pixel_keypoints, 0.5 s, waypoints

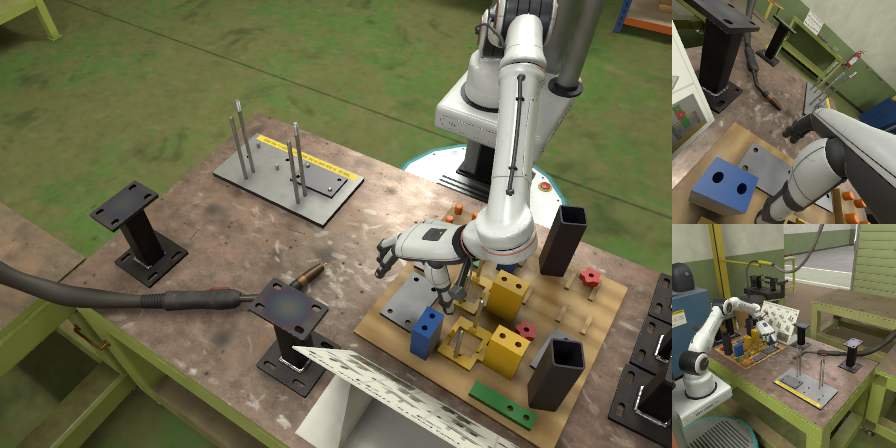R 162 128 1086, 3 64 77, -78 -46 42, 136, tips 21 -13 176, 34 146 178, 9 146 178, -14 57 94, -31 55 84. Base. Camera 981, -5 -65 -76

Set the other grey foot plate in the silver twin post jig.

R580552519603626524549579512t500516500i500486500m500486500r499500499l501501500 B501499500
